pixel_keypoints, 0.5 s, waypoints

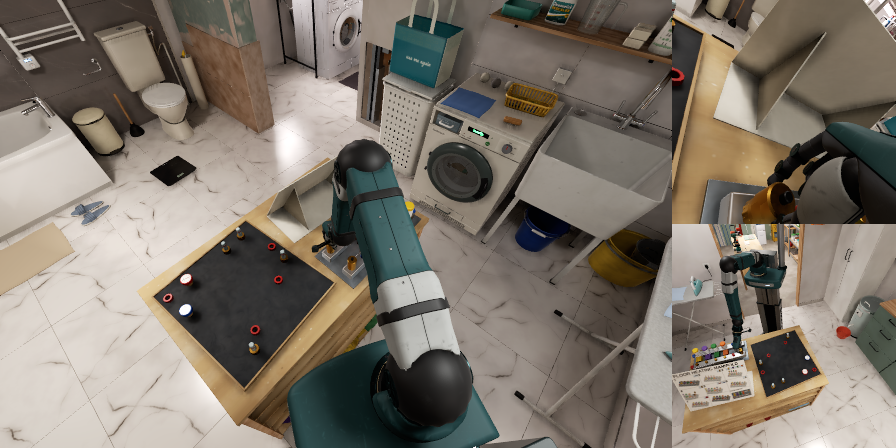R -22 70 1095, 0 62 79, -24 -76 60, 10, tips 2 29 124, 24 63 126, 7 44 70. Base. Head -18 52. Camera 1001, 0 -62 -79

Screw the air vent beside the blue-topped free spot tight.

R493497500495534497492520503t516493501i491507500m500500499 B500500500
